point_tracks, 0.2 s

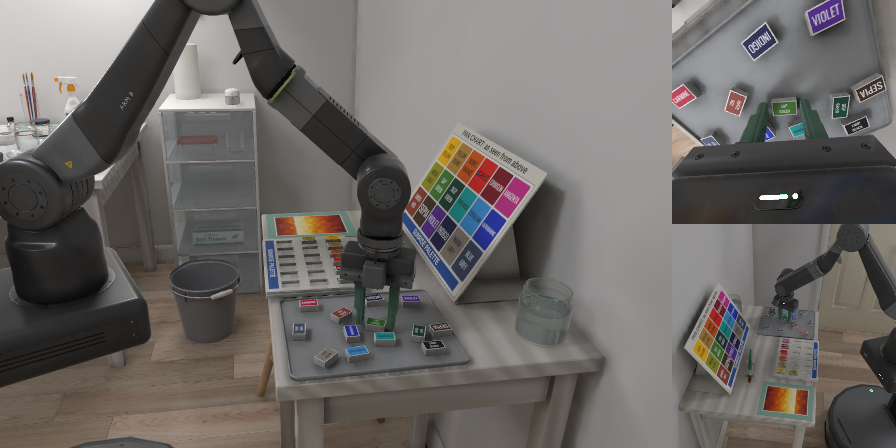R 64 150 853, -2 92 39, 97 12 -23, 39. Base. Camera 1292, 2 -92 -39
0: (378.5, 249.1, 0.806)
1: (356.7, 313.7, 0.860)
2: (393.1, 319.5, 0.846)
base: (0.000, 0.000, 0.000)

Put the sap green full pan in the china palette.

0: (378.3, 250.3, 0.807)
1: (356.6, 314.8, 0.860)
2: (393.0, 320.5, 0.847)
